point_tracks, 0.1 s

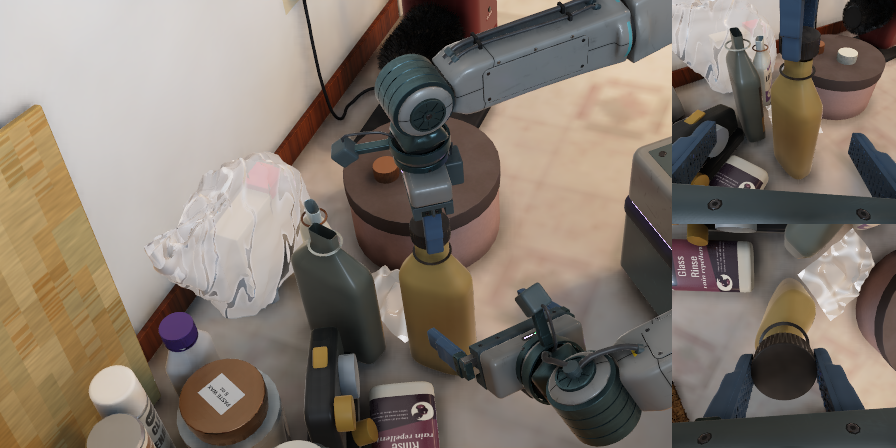R 116 4 1129, 15 68 72, -13 -70 70, 48. L 168 110 1046, -36 -26 90, 90 -36 26, 110. Camera 1110, -15 -68 -72
0: (420.2, 154.9, 1.043)
1: (434.3, 246.0, 1.105)
2: (423.1, 207.1, 1.153)
10: (540.3, 360.1, 0.939)
11: (529.5, 297.2, 1.063)
12: (432.3, 340.7, 1.030)

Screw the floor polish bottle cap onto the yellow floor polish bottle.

0: (421.3, 165.4, 1.055)
1: (434.1, 252.1, 1.121)
2: (424.6, 218.9, 1.161)
10: (540.4, 360.1, 0.939)
11: (529.6, 297.2, 1.063)
12: (432.5, 340.7, 1.030)
